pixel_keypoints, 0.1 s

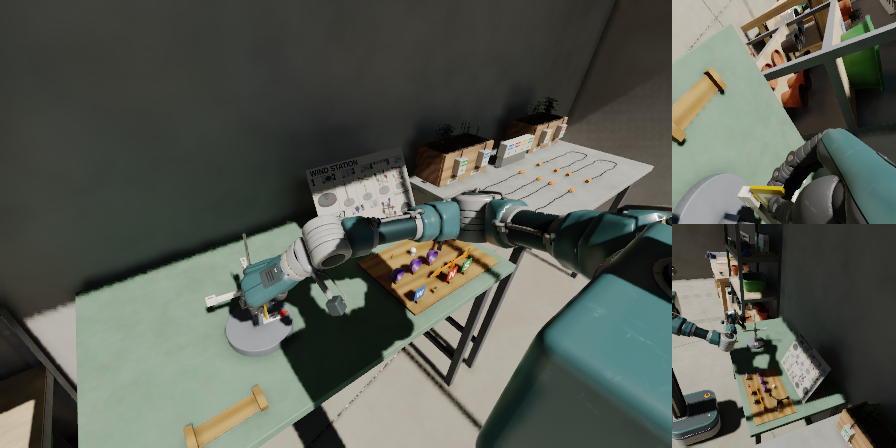R -150 164 646, -24 49 84, -88 24 -40, 0, tips 16 39 124, 25 53 125, 7 53 125, -10 43 56, -22 42 51. Base. Camera 683, 2 -83 -56

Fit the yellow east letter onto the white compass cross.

R431590502432615502423620502t502514495i497492497m499493497r500499500l500500500 B500500500
